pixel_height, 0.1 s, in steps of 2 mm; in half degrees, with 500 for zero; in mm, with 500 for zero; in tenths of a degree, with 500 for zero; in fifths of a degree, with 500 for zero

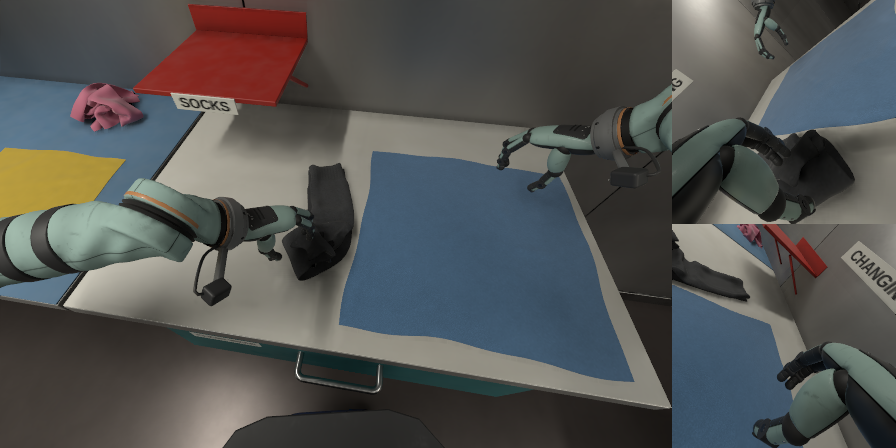R 311 333 347, -6 100 7, -59 -9 80, 46, tips 13 10 104, 18 68 105, 4 69 105. L -66 388 240, 16 98 13, -79 20 -58, 45, tips 13 -10 104, 18 -68 105, 3 -68 105. Base. Head -3 42. Camera 1287, 1 81 59, 100 -1 0

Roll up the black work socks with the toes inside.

R518173477500500500501t500500500i500500500m500500500 L289246447504499493501t500500500 B500500500 E500500
